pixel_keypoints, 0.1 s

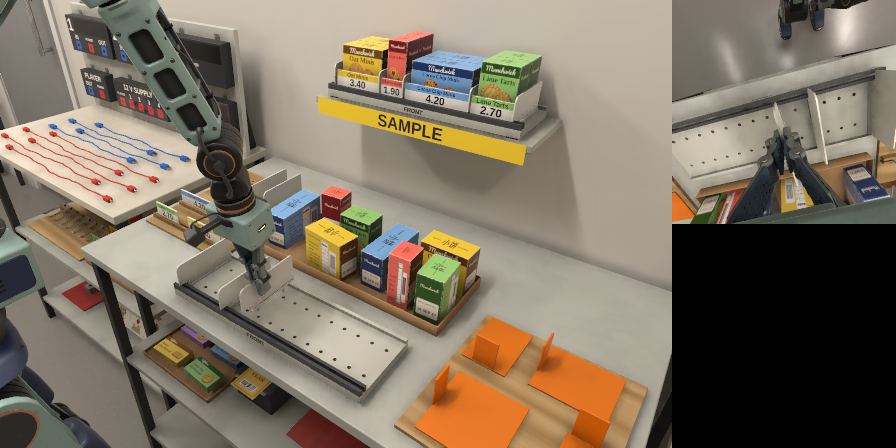R -139 108 918, 11 76 64, -80 -31 51, 2. Base. Camera 665, -1 -85 -52

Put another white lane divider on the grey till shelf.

R409515501427590503420585500 B500500500
